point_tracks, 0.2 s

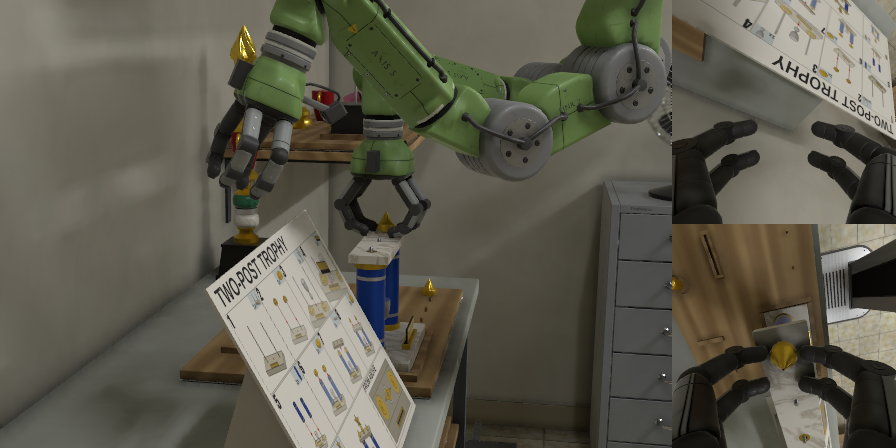R 70 18 1578, 0 98 19, 93 7 -37, 30, tips 19 -23 131, 18 23 130, -18 23 130, -18 -23 130. L -117 -42 1178, -39 92 6, 31 19 -93, 54, tips 18 35 134, 18 -35 134, -18 -34 134, -18 35 134. Base. Camera 1270, 0 -98 -19
0: (382.0, 156.0, 1.555)
1: (365.7, 233.5, 1.588)
2: (397.0, 236.0, 1.569)
3: (0.019, -0.023, 0.131)
4: (0.018, 0.023, 0.130)
5: (-0.018, 0.023, 0.130)
6: (-0.018, -0.023, 0.130)
10: (272.3, 86.9, 1.170)
11: (238.7, 190.7, 1.143)
12: (224.5, 180.4, 1.212)
13: (0.018, 0.035, 0.134)
14: (0.018, -0.035, 0.134)
15: (-0.018, -0.034, 0.134)
16: (-0.018, 0.035, 0.134)
base: (0.000, 0.000, 0.000)

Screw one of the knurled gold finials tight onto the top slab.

0: (387.9, 156.5, 1.554)
1: (369.9, 235.5, 1.575)
2: (402.9, 235.0, 1.580)
5: (-0.018, 0.023, 0.131)
10: (272.4, 86.7, 1.170)
11: (238.7, 190.6, 1.143)
12: (224.6, 180.2, 1.212)
15: (-0.018, -0.034, 0.133)
16: (-0.018, 0.034, 0.134)
